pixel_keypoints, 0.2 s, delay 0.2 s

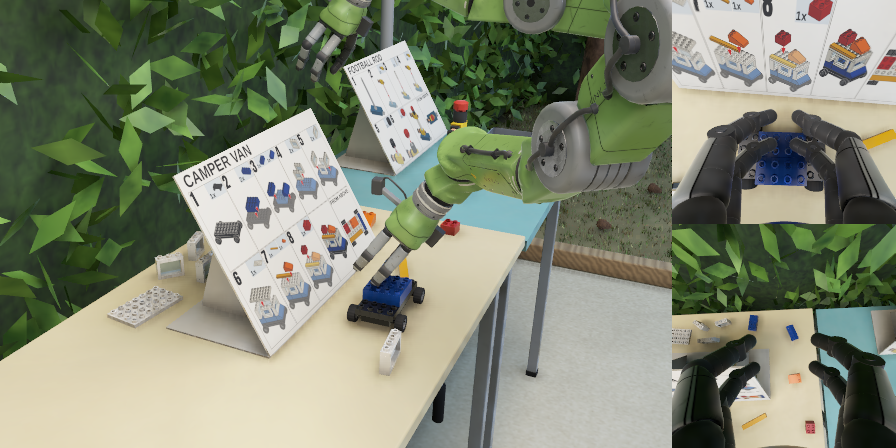R -34 -306 1433, -45 70 56, 46 -36 81, 60, tips 18 -38 146, 18 38 146, -18 38 146, -18 -38 147. L 59 71 1213, -54 66 53, 38 -37 85, 15, tips 18 16 147, 18 -16 147, -18 -16 145, -18 15 145. Base. Camera 629, 0 -92 -40

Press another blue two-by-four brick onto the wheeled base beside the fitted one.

R509185501470270499491258503t500500500i500500500m500500500r500500500 L578496500539562501531576498t500500501i500500501m500499502r500502503 B500500500
